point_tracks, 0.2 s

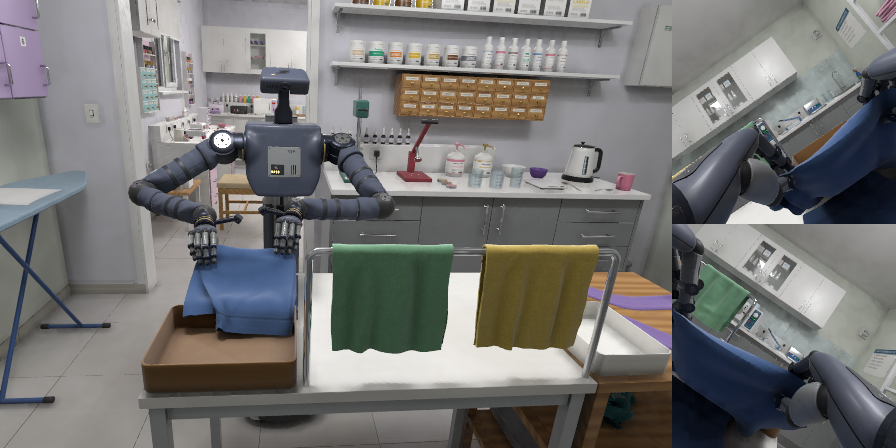R -345 103 1172, 19 89 -41, 18 -44 -88, 2, tips 19 43 121, 22 62 126, 4 58 126, -13 53 122, -27 55 109. L -163 76 1209, -9 89 -44, -4 44 90, 1, tips 17 -36 124, 22 -51 126, 4 -52 124, -12 -47 122, -28 -49 110. Base. Camera 614, 4 -95 -31
0: (207.7, 221.7, 1.221)
1: (210.8, 261.7, 1.182)
2: (210.2, 258.9, 1.163)
3: (0.019, 0.043, 0.121)
4: (0.022, 0.062, 0.126)
5: (0.004, 0.058, 0.126)
6: (-0.013, 0.053, 0.122)
7: (-0.027, 0.055, 0.109)
10: (284.3, 212.6, 1.263)
11: (278.4, 251.0, 1.219)
12: (277.8, 248.1, 1.200)
13: (0.017, -0.036, 0.124)
14: (0.022, -0.051, 0.126)
15: (0.004, -0.052, 0.124)
16: (-0.012, -0.047, 0.122)
17: (-0.028, -0.049, 0.110)
base: (0.000, 0.000, 0.000)

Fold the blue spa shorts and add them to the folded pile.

0: (208.8, 224.1, 1.240)
1: (211.5, 263.2, 1.197)
2: (210.9, 260.5, 1.179)
3: (0.019, 0.064, 0.111)
4: (0.020, 0.044, 0.119)
5: (0.005, 0.049, 0.121)
7: (-0.027, 0.056, 0.109)
10: (284.2, 215.6, 1.284)
11: (278.5, 253.0, 1.236)
12: (277.9, 250.1, 1.218)
13: (0.019, -0.065, 0.110)
14: (0.019, -0.030, 0.116)
15: (0.004, -0.047, 0.121)
16: (-0.012, -0.047, 0.121)
